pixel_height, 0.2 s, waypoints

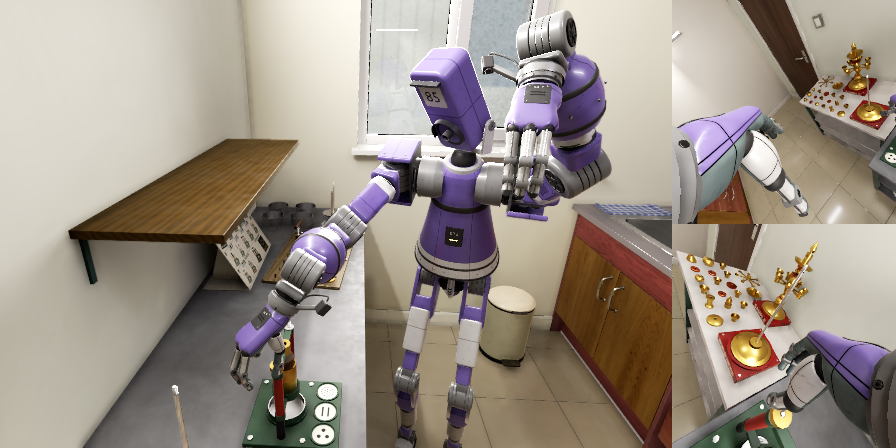R -142 569 606, 0 100 0, -85 0 -53, 39, tips 20 21 125, 24 75 125, 6 75 126, -10 41 66. L 270 163 586, 0 100 0, 39 0 92, 96, tips 15 12 123, 21 -106 124, 4 -106 125, -13 -107 122. Base. Camera 783, 0 38 93, 100 0 0

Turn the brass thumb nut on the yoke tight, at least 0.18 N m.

R252371214500500500497t497503499i500500500m500501500r500500499 L512177620 B500500500
